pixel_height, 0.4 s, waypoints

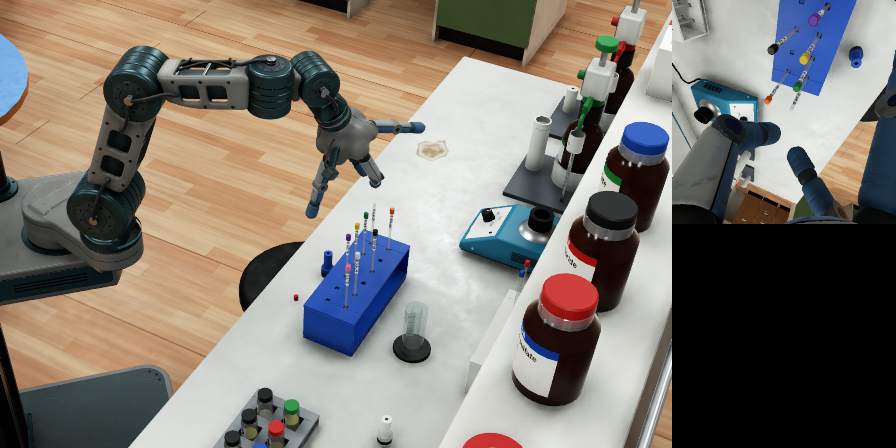R 98 1001 1365, 40 88 24, -50 0 86, 17, tips 0 -18 157, 124 0 138, 0 18 157, -124 0 138. Camera 1253, 3 63 77, 100 -4 0

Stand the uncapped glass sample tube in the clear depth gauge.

R372204180500500500499t500500501i500500500m500500500r500500500
